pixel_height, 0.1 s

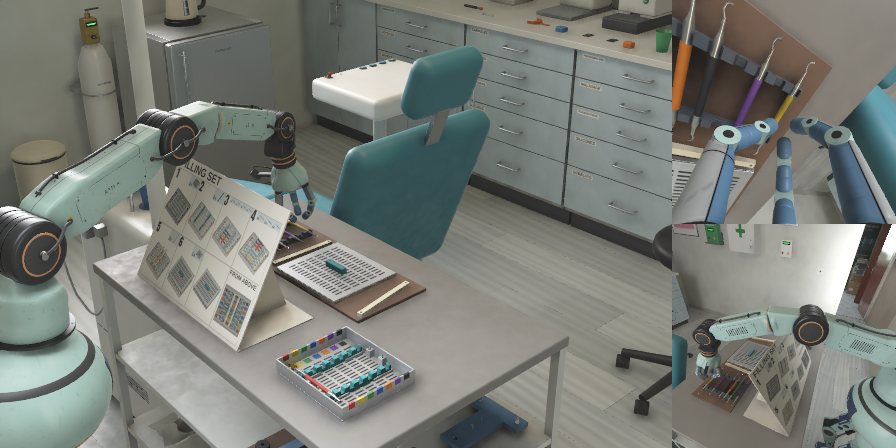R -123 961 2021, 16 98 14, 75 -22 63, 17, tips 0 -17 147, 14 8 147, -14 8 147. Base. Camera 1015, -1 44 90, 100 3 0

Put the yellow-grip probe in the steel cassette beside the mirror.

R298213053500500500501t500500500i500500500m500500500 B500500500
